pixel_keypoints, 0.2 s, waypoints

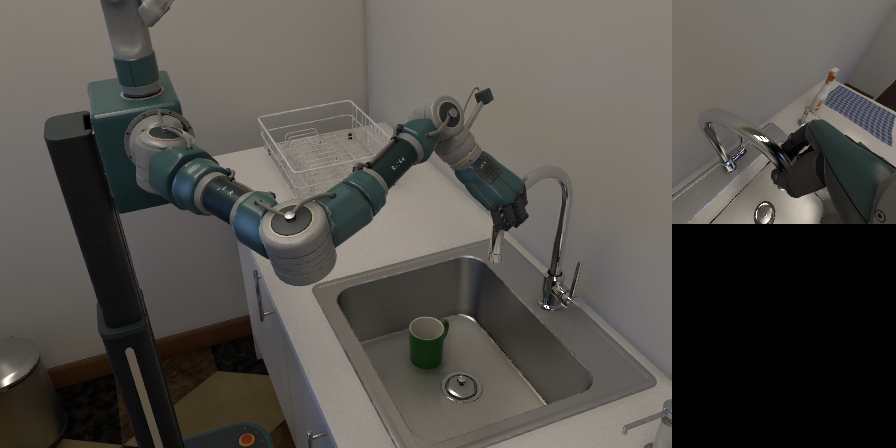R 304 -22 1129, 31 58 76, 68 43 -60, 13, tips 16 31 124, 21 57 125, 4 62 125, -13 57 121, -28 58 109. Camera 1818, -6 -84 -54

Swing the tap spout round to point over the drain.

R648404521652464517659473524t498510497i500496499m500497499r500498499l500500500
